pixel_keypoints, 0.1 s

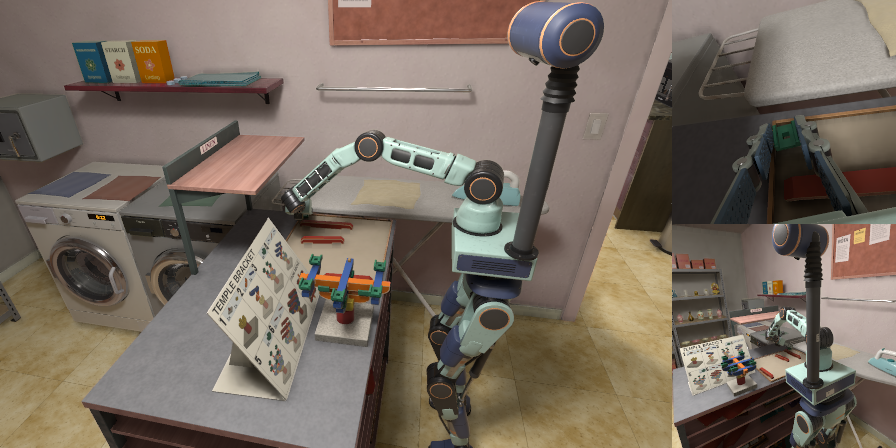R -135 -55 1697, 7 10 99, 100 1 -7, 31. Base. Camera 844, -3 -87 -50

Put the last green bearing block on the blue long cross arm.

R463469485464476486473476486 B500500500
